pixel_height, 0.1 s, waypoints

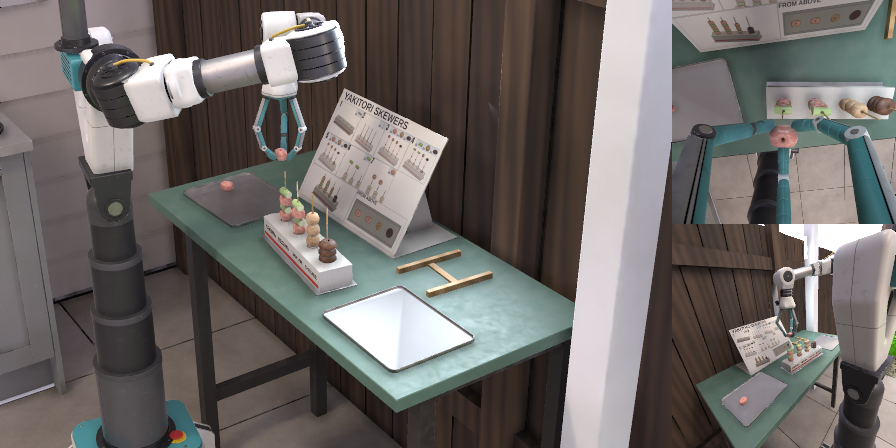R -134 930 2218, 0 100 0, -6 0 -100, 26, tips 0 -20 199, 16 9 199, -18 10 199. Base. Camera 1156, -1 45 89, 100 1 0

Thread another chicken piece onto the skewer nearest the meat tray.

R285157212500501500485t500505499i493496498m507496498 B500500500
